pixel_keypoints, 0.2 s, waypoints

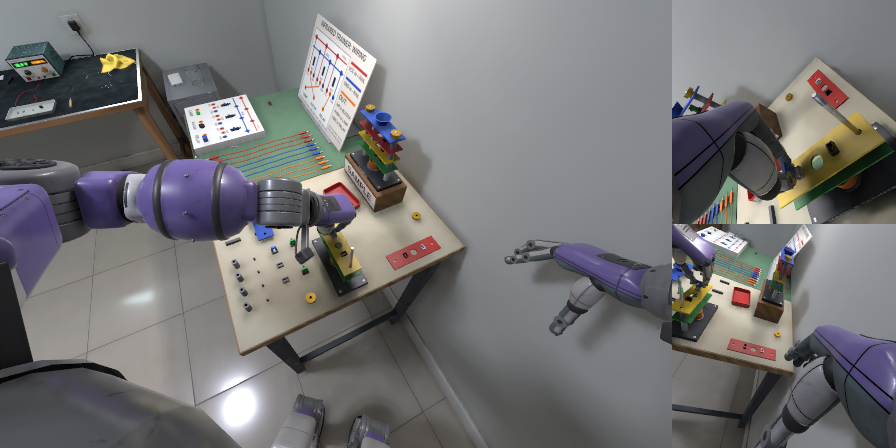R 322 108 420, -17 59 79, -16 -80 57, 96, tips 15 -12 123, 21 106 124, 4 106 125, -13 107 122. L -4 13 592, -9 37 92, -88 41 -25, 2, tips 14 -35 123, 16 -58 126, 7 -45 63, -10 -43 56. Base. Camera 606, 0 -58 -82

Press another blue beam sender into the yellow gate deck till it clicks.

R769542500t500500500i500500500r500500500 L503477504494512504499508501t506481493i504521491m500500500r500500500 B500500500
